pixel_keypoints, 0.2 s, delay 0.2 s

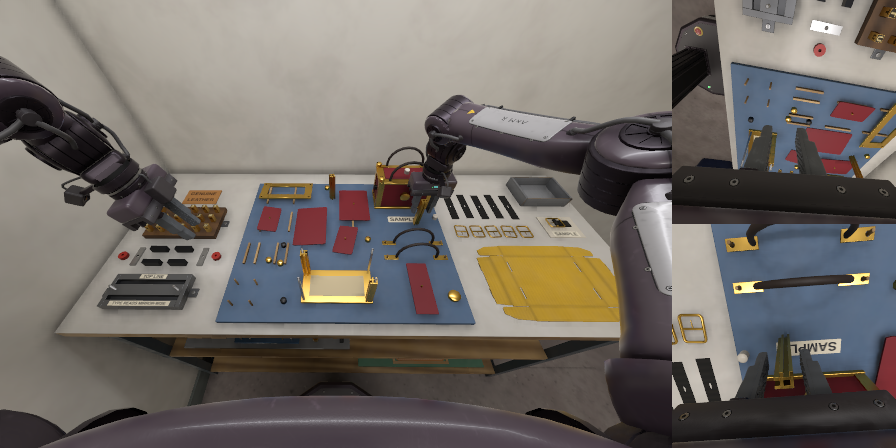R 256 -47 702, 0 64 77, -100 1 0, 36. L -300 6 480, 34 58 74, -8 -77 64, 27. Base. Head 0 50. Camera 588, 0 -64 -77

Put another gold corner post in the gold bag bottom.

R597428500587475500581476500 L297442500 B500500500
